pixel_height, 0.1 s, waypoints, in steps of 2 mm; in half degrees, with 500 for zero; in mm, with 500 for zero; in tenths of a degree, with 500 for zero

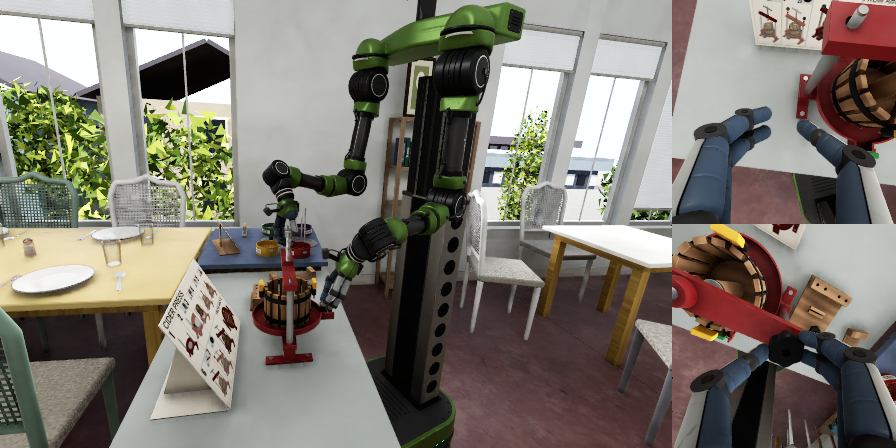R -154 376 1107, -2 100 2, -68 -2 73, 29, tips 0 -23 144, 12 24 146, -12 23 146. L -5 444 827, -47 87 -16, -22 5 97, 27, tips 0 23 145, 12 -22 147, -12 -21 146. Base. Camera 1386, 1 27 96, 100 -5 0

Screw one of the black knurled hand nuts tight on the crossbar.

R285240504500501500485t500531485i500473489m500473488 L325299471500499500501i500499500m500500500 B500500500
